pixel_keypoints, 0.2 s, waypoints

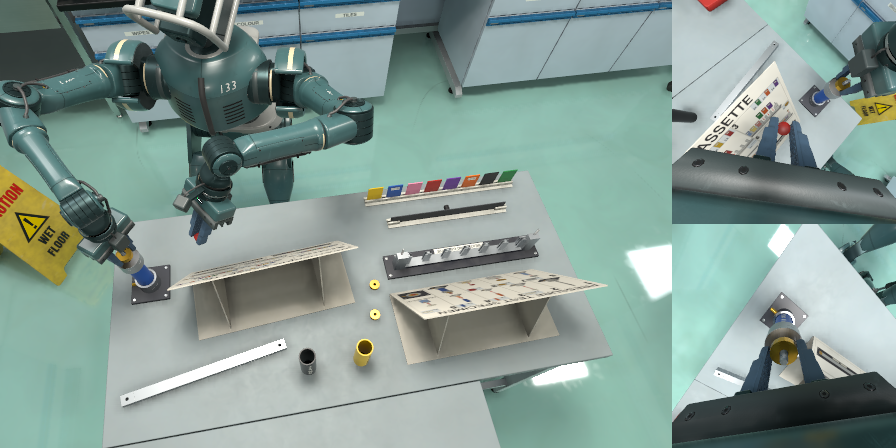R -499 70 1049, -3 48 88, 45 -78 44, 35. L -294 23 953, -39 71 58, -69 -65 33, 17. Base. Camera 1170, 3 -48 -88

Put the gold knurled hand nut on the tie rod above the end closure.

R268509503280560500298527505 L375452500360510497366519503
